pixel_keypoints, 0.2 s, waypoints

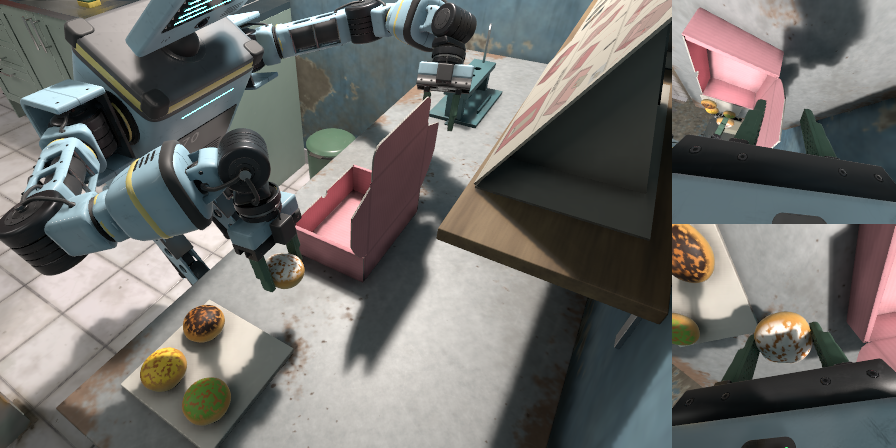R -90 75 721, 18 78 59, 53 -59 61, 64. L 216 -215 927, -15 99 6, 96 16 -23, 45. Camera 657, -3 -74 -67

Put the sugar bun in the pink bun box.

R450454536455562536481519529 L609265500
